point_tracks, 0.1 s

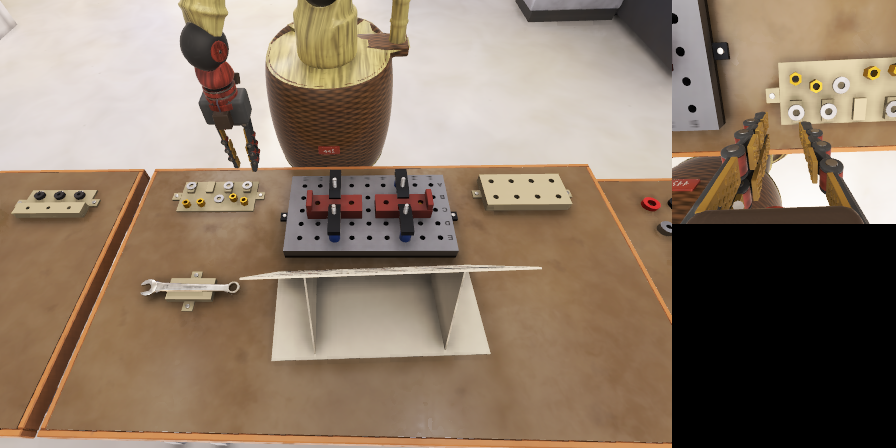R -220 -156 860, 5 59 81, -100 1 6, 33. Base. Camera 709, -4 -59 -81
0: (229.4, 117.5, 0.763)
1: (254.8, 158.2, 0.859)
2: (233.1, 158.8, 0.861)
base: (0.000, 0.000, 0.000)

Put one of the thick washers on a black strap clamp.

0: (228.0, 131.4, 0.796)
1: (251.9, 169.2, 0.892)
2: (230.9, 169.4, 0.895)
